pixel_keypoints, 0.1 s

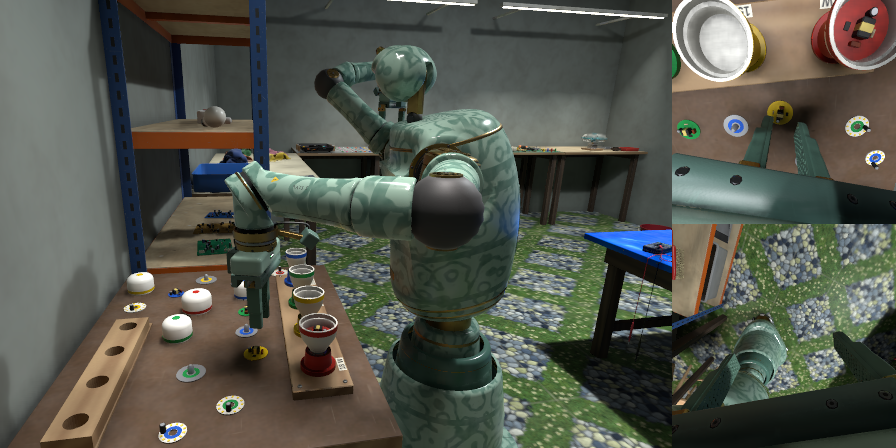R 200 -343 1516, -2 97 26, 65 -19 74, 110. L -126 151 694, -1 96 27, -13 27 -95, 26. Base. Camera 411, 2 -96 -27

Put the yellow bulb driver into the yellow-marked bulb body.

R556306500 L416547513414659513423638512 B500500500
